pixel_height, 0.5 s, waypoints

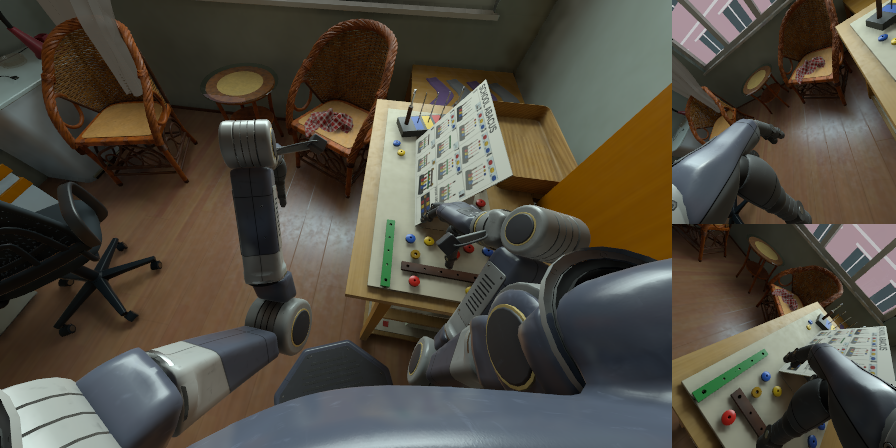R 226 481 266, 0 100 0, -20 0 98, 96, tips 15 -12 123, 23 106 124, 6 106 125, -10 40 66, -21 39 59. L -133 444 401, 0 100 0, 20 0 -98, 96, tips 15 12 123, 23 -106 124, 6 -106 125, -10 -40 66, -21 -39 60. Base. Head -11 57. Camera 689, 0 84 54, 100 0 0

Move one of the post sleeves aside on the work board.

R437239208t500500500i500500500m500500500r500501500l500500501 L280182245t500500500i500500500m500500500r500500500l500501501 B459425585 E499500
